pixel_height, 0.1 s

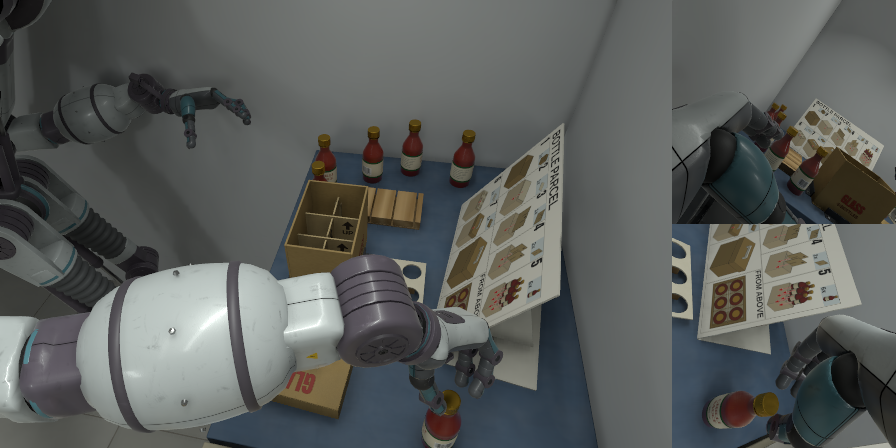R 135 598 266, 15 94 -29, 81 6 59, 33, tips 21 31 153, 30 85 155, 5 85 155. L -312 631 946, 47 28 -84, -88 24 -41, 119, tips 21 13 152, 30 -130 154, 6 -130 154. Camera 776, -2 72 70, 100 3 0

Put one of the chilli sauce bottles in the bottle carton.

R451390169500500500505t500497500i500503500m500502500 L216128144
